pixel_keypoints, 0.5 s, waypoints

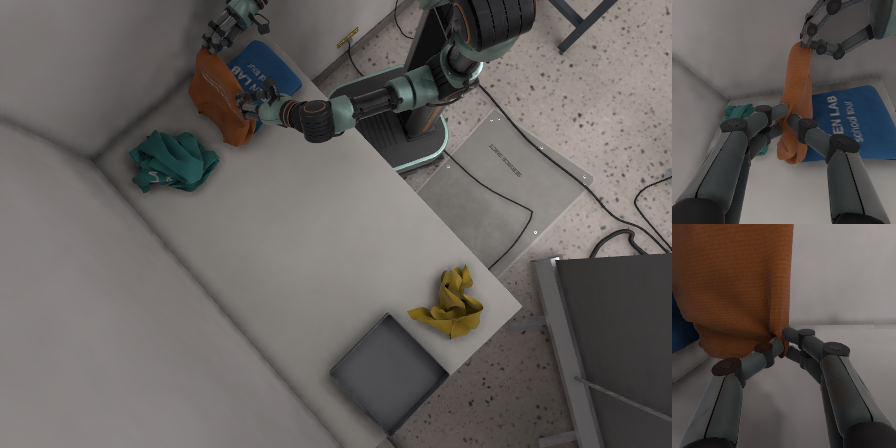R -303 -432 1156, -67 74 4, -8 -2 -100, 0, tips 0 -8 144, 12 6 147, -12 7 146. L -219 -299 1136, -76 -35 54, 62 -63 47, 0, tips 0 12 145, 12 -4 147, -12 -5 147. Base. Camera 1322, 0 -10 -99

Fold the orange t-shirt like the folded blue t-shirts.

R403193502373251504370246504t500526484i500475486m500478488 L438345506406324506401331506t500472484i500522487m500524487 B508503498
